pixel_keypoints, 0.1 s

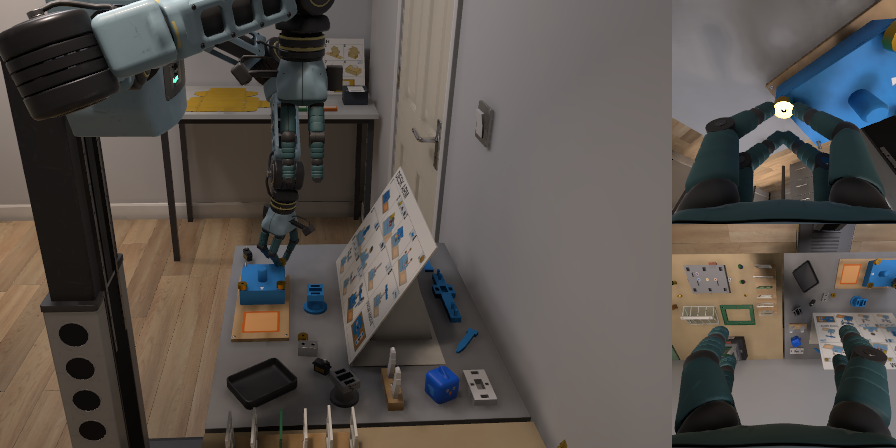R -47 -95 849, -2 90 43, -7 -43 90, 112, tips 19 -66 131, 19 66 131, -19 66 131, -19 -66 131. L -145 77 1473, -17 84 51, -54 35 -76, 14, tips 18 14 130, 19 -15 130, -19 -5 130, -19 4 130. Base. Camera 1572, 2 -90 -43

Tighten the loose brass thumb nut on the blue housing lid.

R465266500 L445483499437547506443543497t500475486i501539474m500535471r500465470 B500500500
